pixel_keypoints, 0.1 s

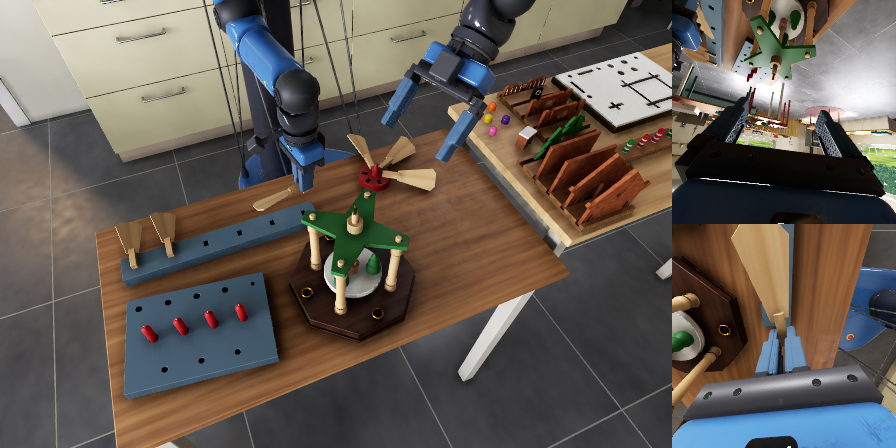R -68 -89 932, -1 62 79, -55 -66 52, 11. L 120 -131 651, -50 82 29, 69 57 -44, 94. Base. Camera 1512, -1 -61 -79

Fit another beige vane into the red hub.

R484368522489435524481428515 L626255500 B500500500
